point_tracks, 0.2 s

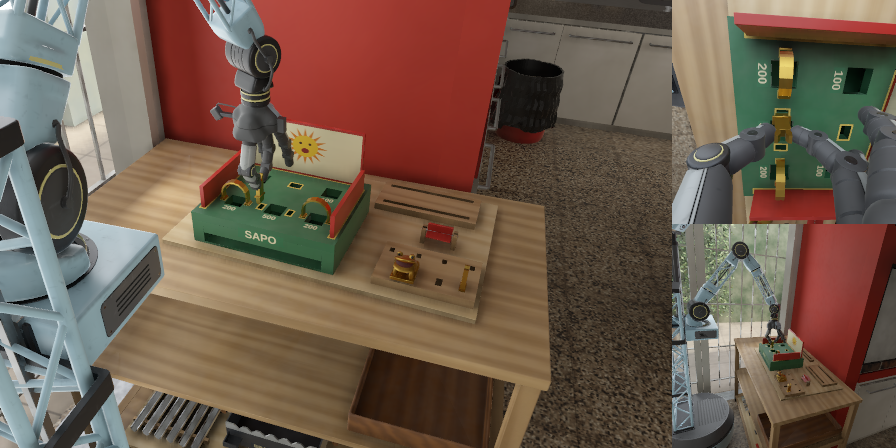R -170 -107 1230, -4 81 59, 33 -55 77, 14, tips 0 -21 175, 30 95 176, 0 16 177, -30 95 176. Camera 777, 4 -83 -56
0: (256.2, 126.1, 1.160)
1: (255.4, 178.8, 1.217)
2: (262.1, 171.5, 1.243)
3: (0.000, -0.021, 0.175)
4: (0.030, 0.095, 0.176)
5: (0.000, 0.016, 0.177)
6: (-0.030, 0.095, 0.176)

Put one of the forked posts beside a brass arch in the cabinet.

0: (256.5, 129.0, 1.162)
1: (257.3, 179.6, 1.226)
2: (261.3, 175.1, 1.242)
3: (0.000, -0.008, 0.170)
5: (0.000, -0.004, 0.168)
